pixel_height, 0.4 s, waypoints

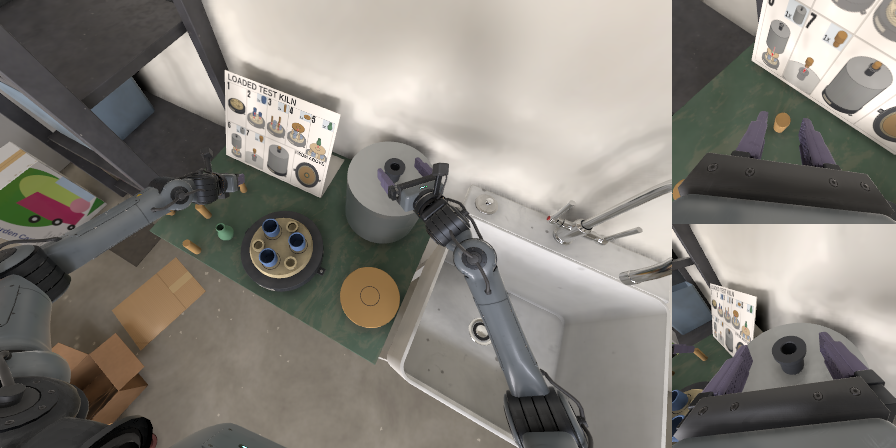R 164 575 409, -31 32 90, 95 0 33, 94. L -339 754 502, 2 75 66, 100 0 -3, 45. Base. Head 20 66. Camera 860, 0 91 41, 100 0 0

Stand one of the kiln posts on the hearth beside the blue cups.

R399169285 L238179063 B500500500 E499500
